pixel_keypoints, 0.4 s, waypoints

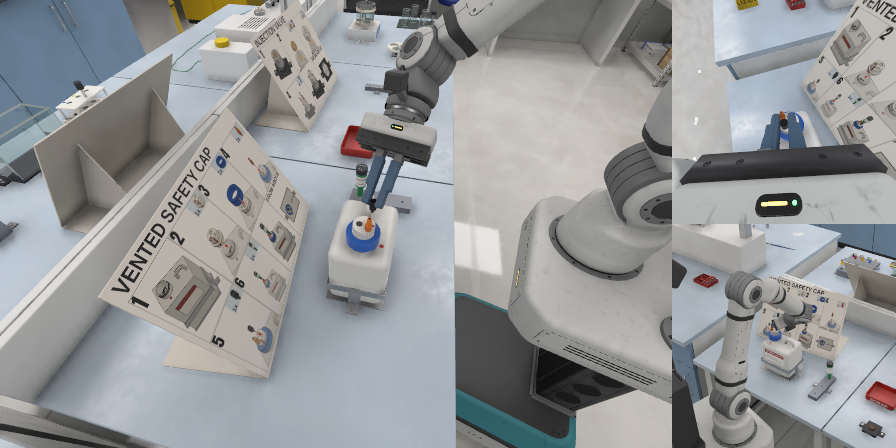R 59 -39 480, -34 94 4, -89 -34 30, 10. Base. Camera 582, 0 -65 -76

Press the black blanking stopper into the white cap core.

R561365512540476515529470508 B500500500
